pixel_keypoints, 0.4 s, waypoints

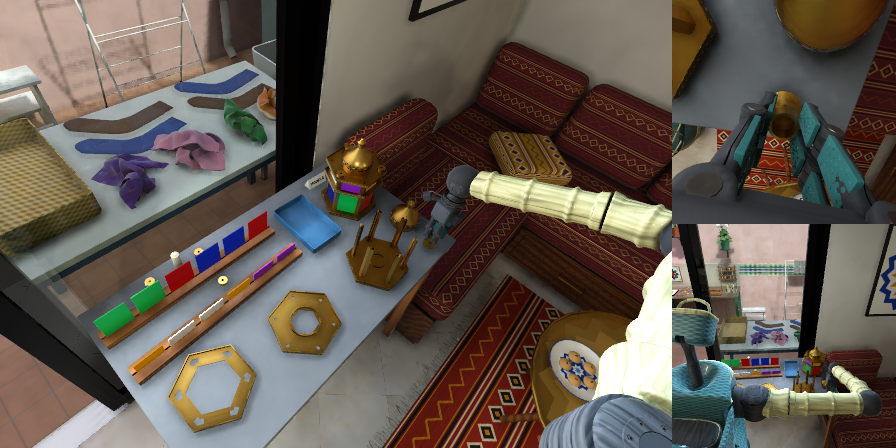R 317 29 1171, -13 63 77, 76 -44 48, 26. Base. Camera 948, 13 -62 -77

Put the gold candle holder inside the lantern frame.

R614431378595480390603472387 B500500500
